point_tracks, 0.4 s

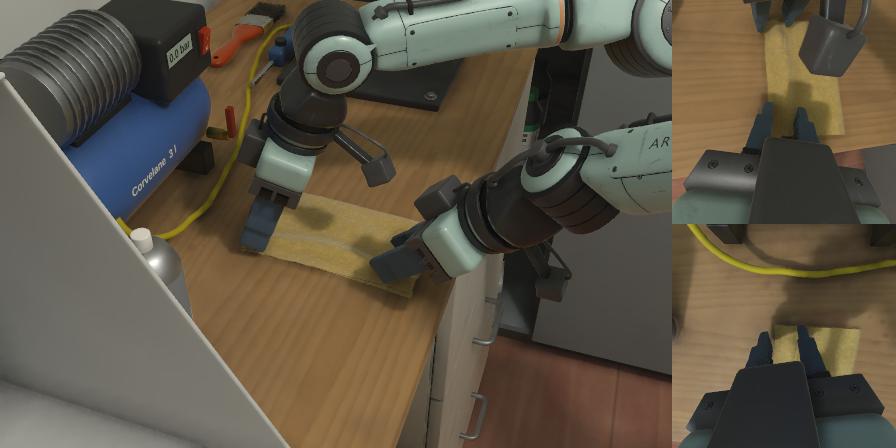R -81 0 811, -35 70 63, 13 -63 77, 35. L 61 33 762, -56 30 78, 58 -53 62, 29. Camera 541, -2 -77 -63
0: (294.5, 136.5, 0.736)
1: (253.3, 239.5, 0.790)
2: (264.2, 207.3, 0.832)
10: (480.3, 219.8, 0.669)
11: (408.6, 242.5, 0.778)
12: (382.3, 269.8, 0.747)

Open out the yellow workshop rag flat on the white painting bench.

0: (294.3, 136.4, 0.735)
1: (253.0, 239.5, 0.790)
2: (263.9, 207.2, 0.832)
10: (481.0, 217.9, 0.673)
11: (408.4, 240.5, 0.782)
12: (380.5, 272.5, 0.746)
